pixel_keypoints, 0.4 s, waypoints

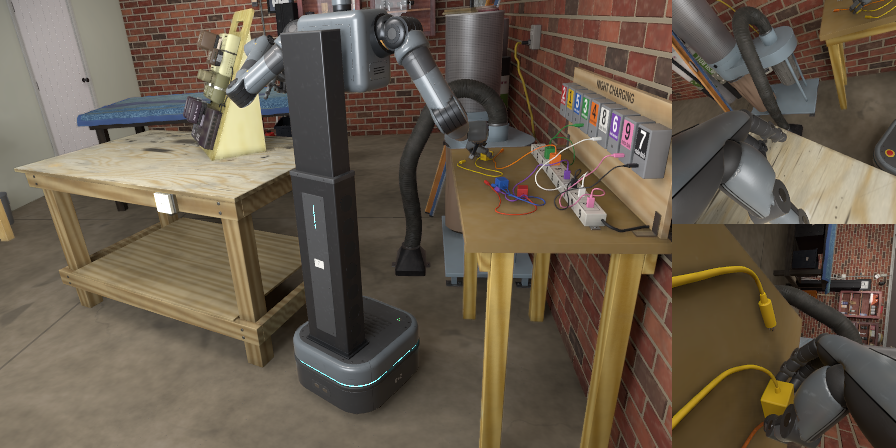R 607 -283 1963, 73 40 56, -46 -31 83, 37, tips 17 20 123, 26 73 125, 6 74 125, -13 40 67. L -252 -558 2121, -3 97 22, -88 8 -47, 71, tips 17 13 122, 29 -104 124, 6 -44 75, -13 -40 67. Base. Camera 1438, -8 -92 -39

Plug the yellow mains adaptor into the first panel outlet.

R630373500651397503643393497t500504500i499490500m500494500r500500500 L442268500t500500500i500498500m500500500r500500500
